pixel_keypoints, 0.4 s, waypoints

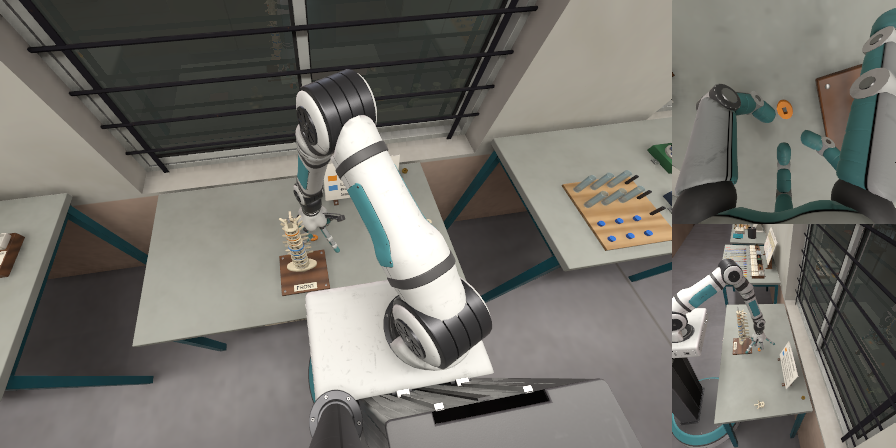R -79 25 1031, 0 48 87, -89 40 -22, 42, tips 0 -29 132, 112 -37 130, 17 23 132, -17 23 132, -110 -35 132. Base. Camera 981, 0 -48 -88

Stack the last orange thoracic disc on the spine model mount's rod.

R474498559485515554468525554i500500500m500500500r500500500l496499496
